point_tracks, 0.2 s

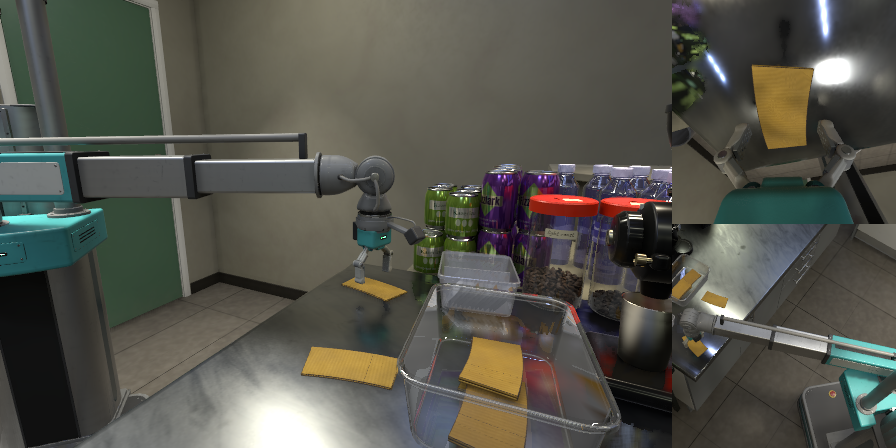R 73 102 681, 1 97 22, -70 17 -69, 70. Camera 276, -1 -97 -22
0: (373.4, 215.1, 0.654)
1: (386.8, 270.1, 0.712)
2: (357.4, 282.9, 0.650)

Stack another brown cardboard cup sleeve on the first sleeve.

0: (372.3, 218.2, 0.629)
1: (385.2, 274.7, 0.689)
2: (356.6, 289.0, 0.623)
